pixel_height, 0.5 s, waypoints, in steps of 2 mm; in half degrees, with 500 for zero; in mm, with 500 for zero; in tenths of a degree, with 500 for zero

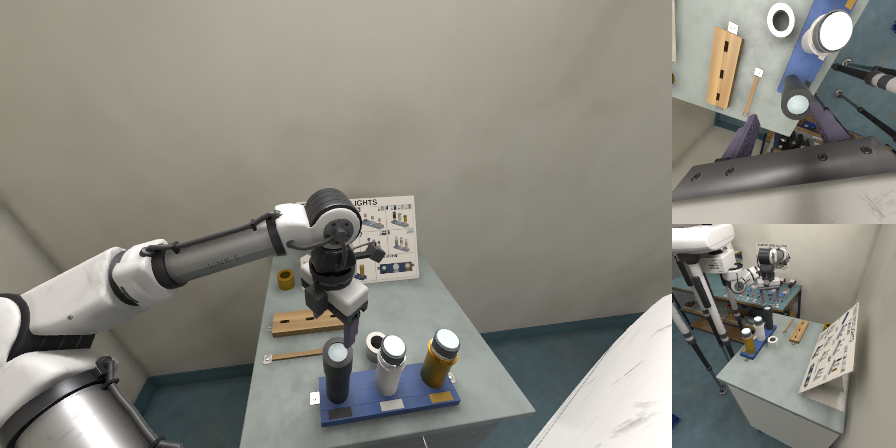R -6 368 258, 0 100 0, 69 0 -72, 71. Base. Camera 1486, 0 51 86, 100 0 0

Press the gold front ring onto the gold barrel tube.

R300284530500514500500 B500500500
